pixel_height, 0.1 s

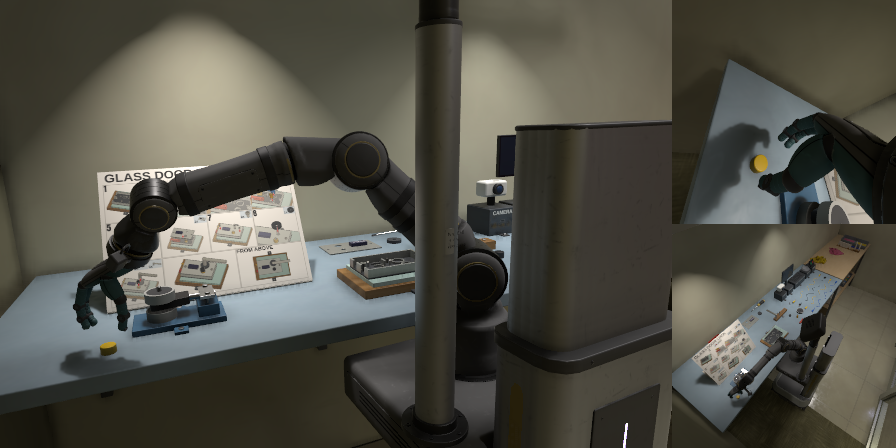R -378 288 667, 0 100 0, -96 0 27, 51, tips 13 8 105, 20 71 106, 5 71 106. Base. Camera 339, -1 21 98, 100 4 0

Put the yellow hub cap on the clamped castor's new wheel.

R105326043500500500497t500502500i500498500m500497500 B500500500
